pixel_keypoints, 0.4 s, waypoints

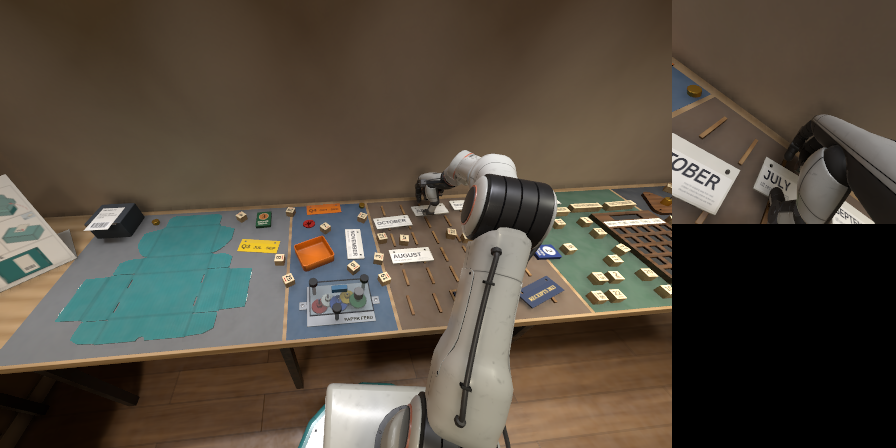R 346 -70 1006, 0 72 69, -10 -69 72, 31, tips 22 29 164, 22 102 162, 9 62 106, -14 57 94, -31 55 85. Base. Camera 1433, 0 -72 -70

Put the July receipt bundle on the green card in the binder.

R592436499587481495582466504t499499497i499503501m500500500r500500500l500500500 B500500500
